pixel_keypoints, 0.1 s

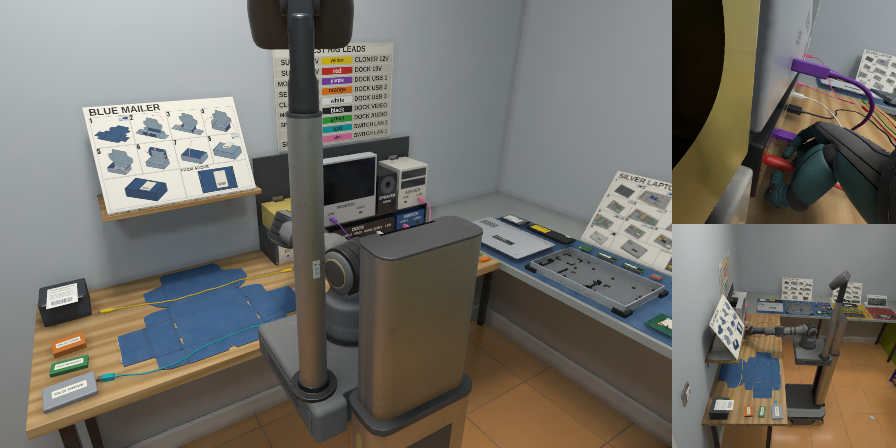R -29 96 1629, -17 59 79, 93 -16 32, 11, tips 14 23 91, 15 56 92, 5 37 63. Base. Camera 753, -1 -92 -40

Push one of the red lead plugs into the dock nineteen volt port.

R498502490491532492495530490t500500500i500500500m500500501
